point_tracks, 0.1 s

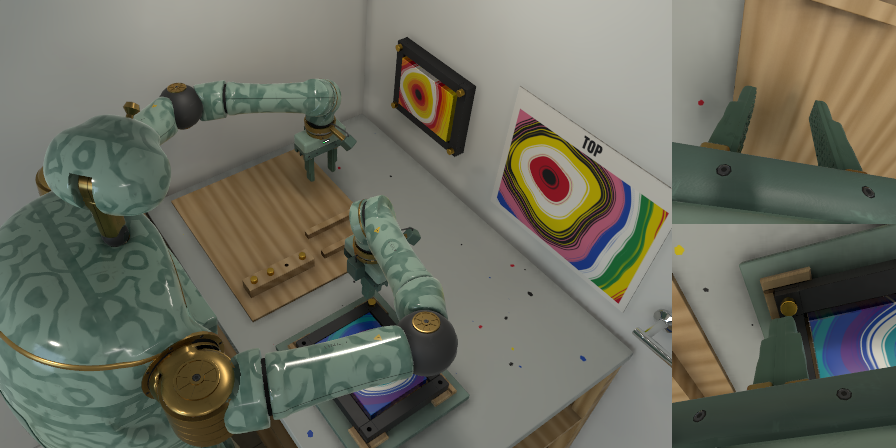R 65 134 1278, -1 68 73, 56 61 -56, 0. L -35 -125 1496, 0 68 74, -82 42 -38, 48. Base. Camera 1118, 0 -68 -74
0: (370.1, 250.9, 1.190)
1: (364.4, 286.4, 1.284)
2: (370.2, 293.1, 1.272)
10: (319.2, 129.5, 1.408)
11: (308.0, 175.2, 1.483)
12: (332.1, 164.0, 1.509)
base: (0.000, 0.000, 0.000)

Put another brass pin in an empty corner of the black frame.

0: (349.4, 245.1, 1.194)
1: (341.3, 276.4, 1.295)
2: (354.9, 292.2, 1.268)
10: (319.1, 129.6, 1.408)
11: (307.9, 175.3, 1.484)
12: (332.0, 164.1, 1.510)
